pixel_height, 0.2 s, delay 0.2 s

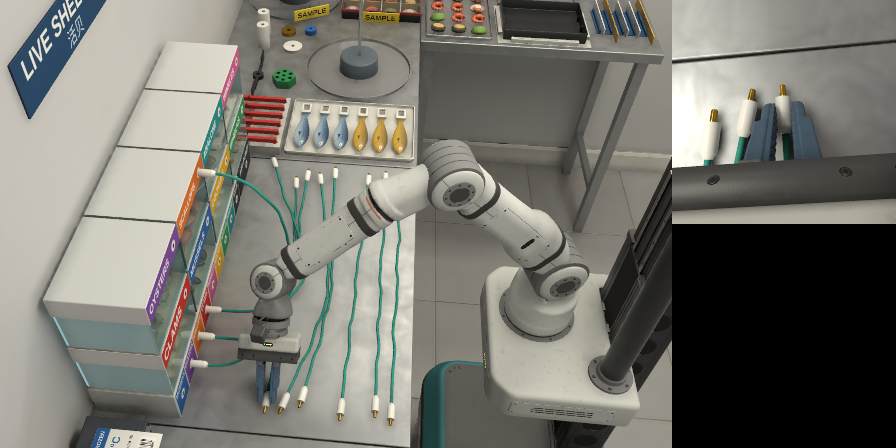R -122 1165 647, -6 77 -63, -100 0 10, 13. Base. Camera 1181, 1 73 68, 100 -1 0

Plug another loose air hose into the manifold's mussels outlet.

R262391035500516500488
